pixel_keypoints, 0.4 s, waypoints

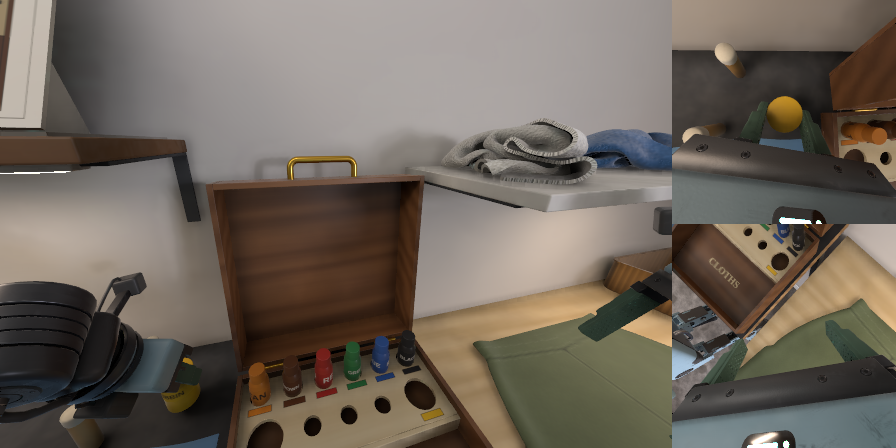R 302 150 225, -43 79 44, 34 -32 89, 110. L -236 223 328, 1 64 77, 100 0 -1, 44. Base. Head -9 20. Camera 396, 0 -94 -34

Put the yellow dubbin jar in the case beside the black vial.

R904606500864839500754651500 L235747213350758301300758301 B500500500
